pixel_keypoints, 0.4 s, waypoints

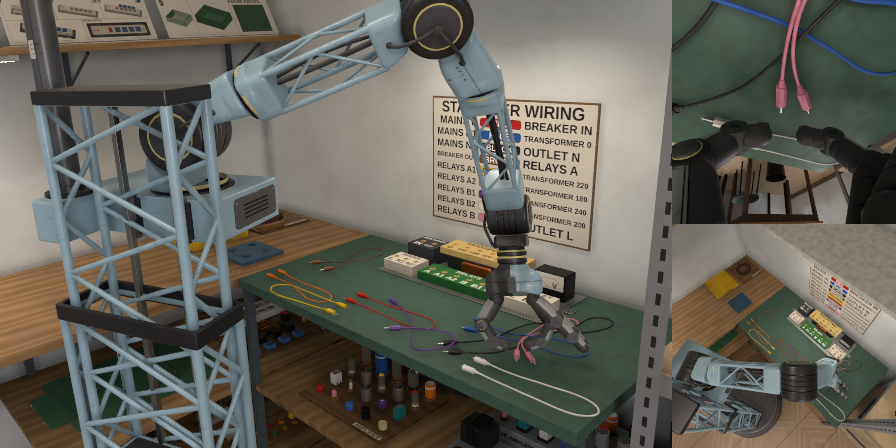R 373 257 1272, 5 100 -4, 94 -6 -34, 25, tips 0 -25 158, 30 124 157, 0 23 160, -30 124 157. Camera 1505, -5 -96 -29

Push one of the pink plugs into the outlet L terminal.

R675615499666702499692702498t500500500m500500500r500500500
